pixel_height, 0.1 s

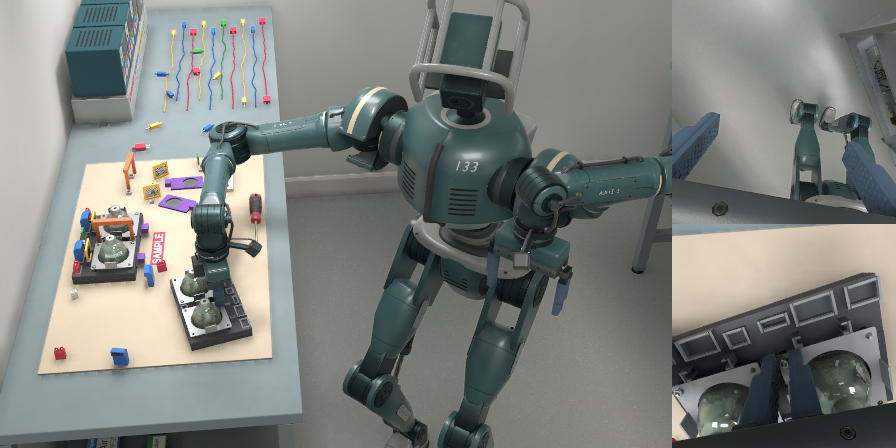R -258 1288 1404, 0 100 0, 25 0 -97, 10. L 308 1015 1116, 0 100 0, -80 0 60, 110. Base. Camera 1339, 0 61 79, 100 1 0

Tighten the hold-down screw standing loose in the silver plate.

R218296053500502500490 L523291324 B500500500
